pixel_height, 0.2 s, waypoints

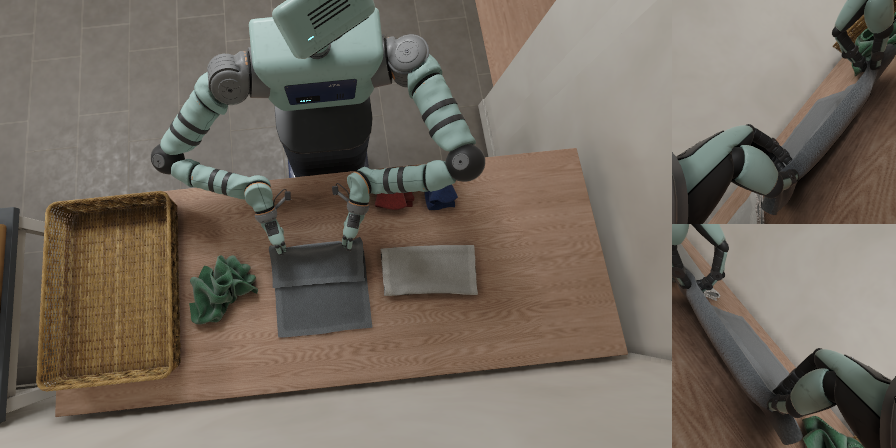R -177 1123 146, 12 91 -39, 27 -41 -87, 0, tips 12 30 106, 14 43 105, 3 42 107. L 20 1123 165, -8 91 -40, 17 41 90, 3, tips 14 -34 103, 17 -48 104, 3 -50 105. Base. Camera 1186, -1 98 20, 100 1 0

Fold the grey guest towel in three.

R282246077501500500501t502522492i502487495m501493496 L346240077501500500497t500490496i500507498m500503499 B500500499
